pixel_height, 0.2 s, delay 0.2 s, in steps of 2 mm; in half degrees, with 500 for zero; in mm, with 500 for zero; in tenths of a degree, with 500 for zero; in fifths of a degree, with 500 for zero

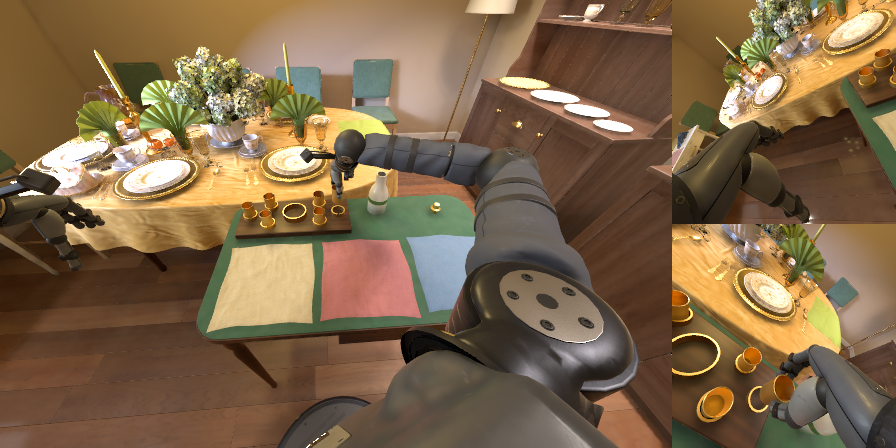R 6 432 588, 0 100 0, -12 1 99, 31, tips 15 23 124, 24 69 125, 6 69 125, -10 42 56, -22 41 51. L -489 333 286, 0 100 0, 39 0 -92, 96, tips 15 12 123, 21 -106 124, 4 -106 125, -13 -107 122, -28 -104 102. Base. Head -38 45. Camera 1356, 0 71 71, 100 0 0

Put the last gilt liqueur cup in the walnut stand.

R337196448500500500485t502518495i498489497m500491497r500500500l501499500 L085240512 B500500500
